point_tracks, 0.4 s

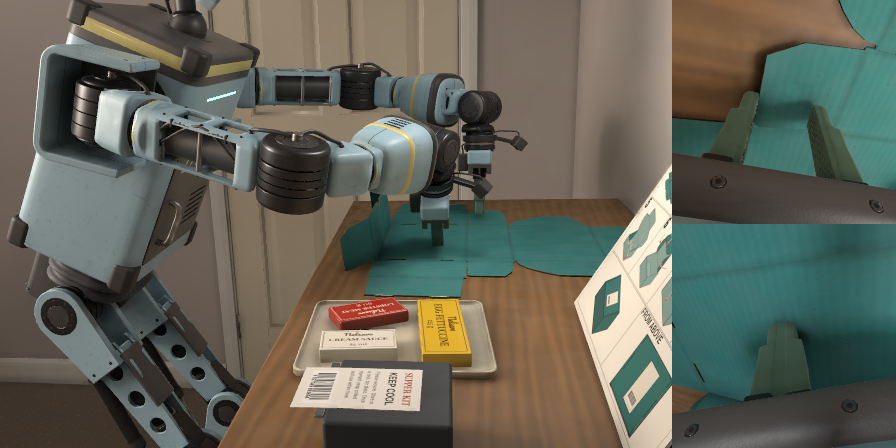R 189 28 1300, 13 76 64, -13 65 -75, 0. L 303 -36 1476, 3 99 14, -19 14 -97, 42. Base. Camera 390, -5 -96 -26
0: (434.0, 187.1, 1.223)
1: (436.8, 234.6, 1.307)
2: (436.6, 241.8, 1.292)
10: (478.5, 149.0, 1.459)
11: (478.5, 207.8, 1.446)
12: (478.3, 204.3, 1.506)
base: (0.000, 0.000, 0.000)

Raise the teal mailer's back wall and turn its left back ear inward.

0: (433.8, 195.0, 1.228)
1: (435.9, 242.2, 1.312)
2: (435.6, 249.4, 1.297)
10: (479.9, 128.8, 1.425)
11: (479.9, 188.0, 1.404)
12: (479.7, 187.3, 1.463)
